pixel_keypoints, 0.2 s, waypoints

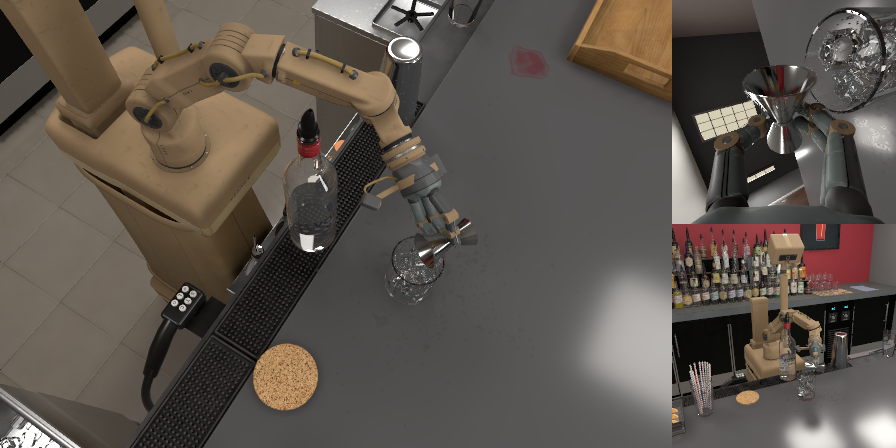R 163 21 714, 47 88 6, -22 5 97, 17, tips 0 -15 122, 10 16 123, -10 16 123. Camera 797, 2 -44 -90

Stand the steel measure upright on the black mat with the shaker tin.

R568396506612501521600508493t500507498i500494498m500494498
